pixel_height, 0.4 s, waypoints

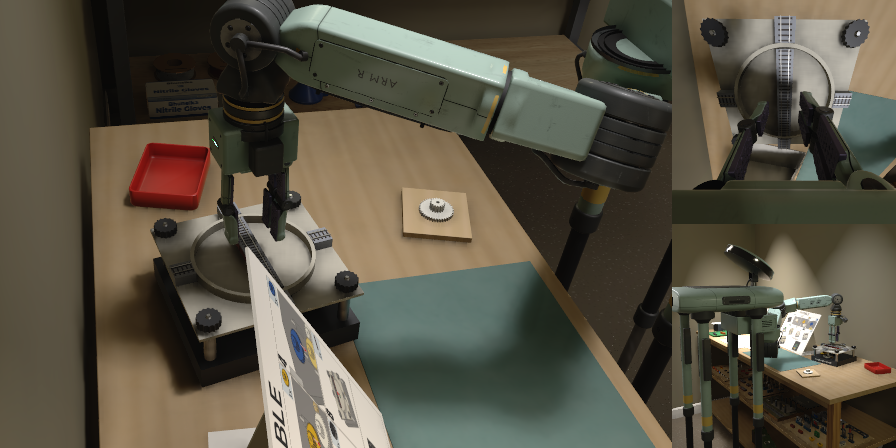R -55 564 689, 0 100 0, 90 0 43, 39. Base. Camera 703, 5 63 78, 100 -7 0

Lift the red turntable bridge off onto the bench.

R252245105500500500500 B500500500
